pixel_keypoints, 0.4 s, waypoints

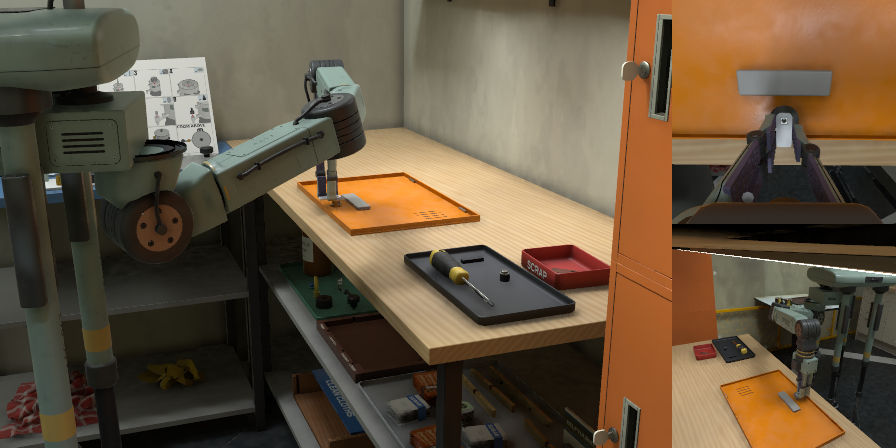R -14 -72 1783, 2 96 29, 30 27 -92, 19. Base. Camera 482, -2 -96 -29

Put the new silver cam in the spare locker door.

R491367500489446503496453497
